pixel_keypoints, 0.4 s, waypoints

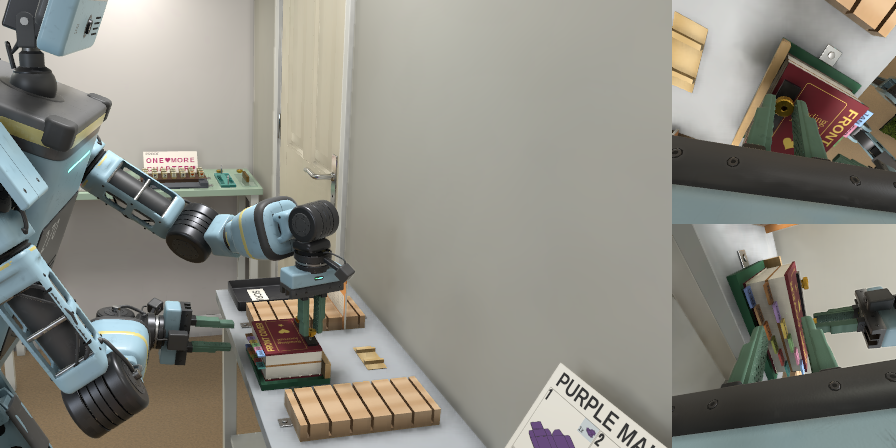R -213 215 1426, 95 10 31, 17 -96 -23, 36. L -47 195 1391, -3 96 27, -85 12 -51, 19. Base. Camera 665, 4 -96 -27

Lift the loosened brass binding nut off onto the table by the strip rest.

R327660500 L478554499471645502480641495 B500500500
